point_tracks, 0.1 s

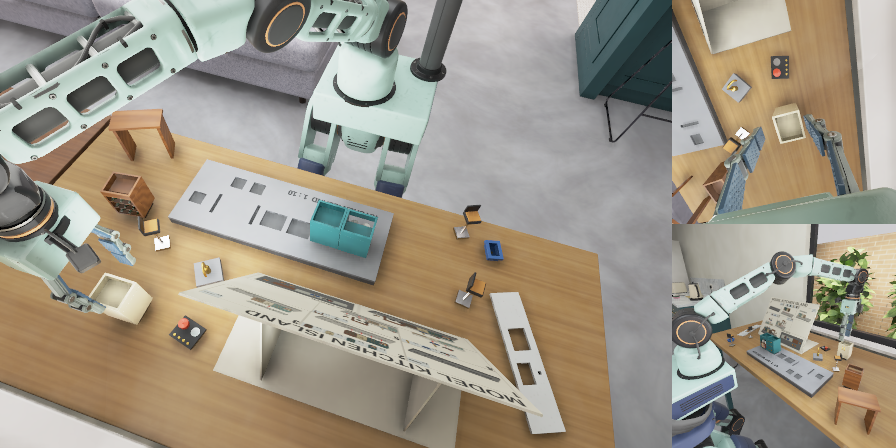R -354 85 561, -5 51 86, -28 82 -50, 71. Base. Camera 679, 6 -53 -85
0: (59.4, 241.9, 0.459)
1: (123.2, 253.1, 0.584)
2: (88.0, 305.5, 0.539)
base: (0.000, 0.000, 0.000)

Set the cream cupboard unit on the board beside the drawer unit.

0: (55.1, 250.1, 0.466)
1: (118.4, 260.3, 0.592)
2: (82.8, 312.3, 0.545)
